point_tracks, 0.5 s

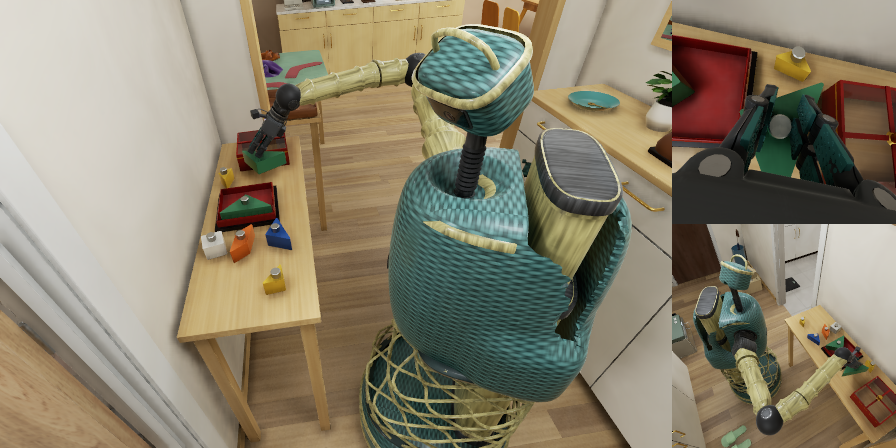R -290 -276 1304, -58 63 52, -1 -65 76, 26. Base. Camera 775, -5 -76 -65
0: (271.7, 122.2, 1.242)
1: (254.8, 150.7, 1.287)
2: (256.8, 144.5, 1.322)
base: (0.000, 0.000, 0.000)

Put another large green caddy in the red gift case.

0: (268.8, 129.1, 1.185)
1: (252.3, 153.8, 1.255)
2: (257.4, 149.0, 1.280)
